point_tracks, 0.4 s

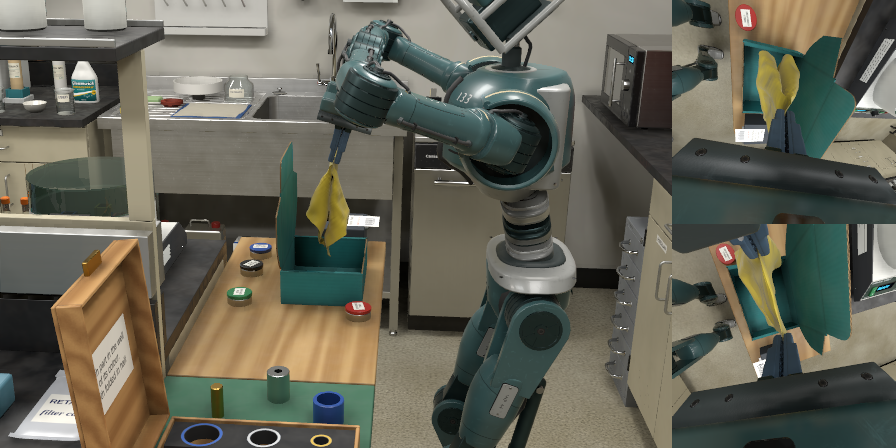R 5 -176 1879, -29 94 20, -96 -29 -2, 2. L -1 -138 1774, -26 86 45, -96 -28 -1, 2. Base. Camera 760, 1 -94 -33
0: (353.6, 87.5, 1.855)
1: (342.2, 142.9, 1.880)
2: (332.4, 139.9, 1.879)
10: (349.9, 101.0, 1.720)
11: (329.2, 153.7, 1.774)
12: (339.5, 156.7, 1.774)
base: (0.000, 0.000, 0.000)

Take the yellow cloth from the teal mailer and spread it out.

0: (353.2, 86.7, 1.854)
1: (341.6, 142.1, 1.879)
2: (332.7, 139.4, 1.878)
10: (349.7, 100.0, 1.720)
11: (329.6, 153.0, 1.774)
12: (339.1, 155.8, 1.774)
